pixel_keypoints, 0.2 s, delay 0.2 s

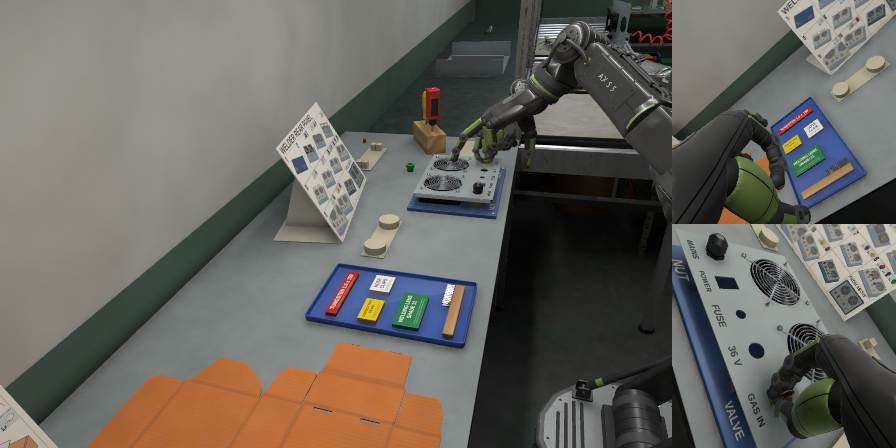R 484 -209 1646, 5 88 47, -95 19 -25, 1, tips 14 40 122, 25 47 121, 7 66 126, -10 41 59, -21 41 54. L 302 -117 943, 8 88 47, 93 11 -36, 61, tips 14 -6 125, 19 -31 88, 4 -132 119, -9 -33 67, -19 -34 62. Base. Camera 690, -7 -88 -47

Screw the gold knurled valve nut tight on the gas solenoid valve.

R653346500651401498648401502t506531484i495492496m497477490r499502498l500501498 L669304499688406498639400500t500500500i500500500r500500500l500500500 B500500500
